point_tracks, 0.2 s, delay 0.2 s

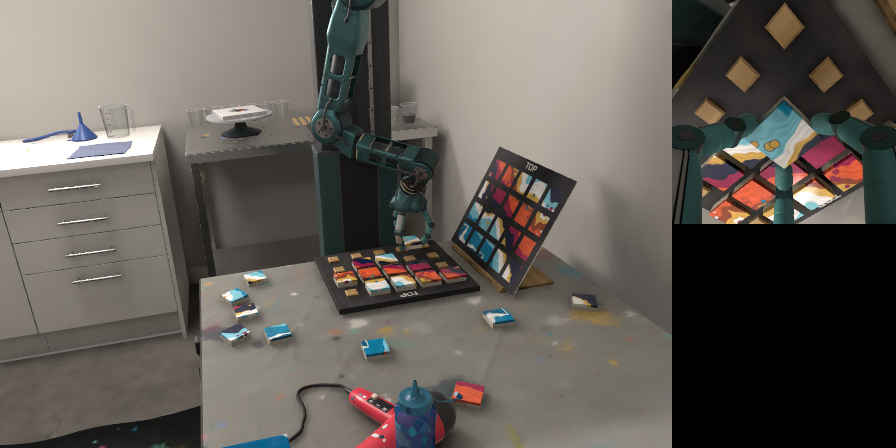R 201 45 1540, 6 93 37, 47 30 -83, 58, tips 0 -37 152, 32 19 152, -33 19 152. Base. Camera 705, -6 -93 -37
0: (407.3, 198.1, 1.496)
1: (399.7, 234.7, 1.572)
2: (416.2, 243.9, 1.507)
3: (0.000, -0.037, 0.152)
4: (0.032, 0.019, 0.152)
5: (-0.033, 0.019, 0.152)
base: (0.000, 0.000, 0.000)

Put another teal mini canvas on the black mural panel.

0: (407.6, 205.2, 1.503)
1: (401.6, 242.2, 1.573)
2: (414.8, 249.7, 1.521)
3: (0.000, -0.031, 0.151)
4: (0.025, 0.014, 0.150)
5: (-0.024, 0.014, 0.150)
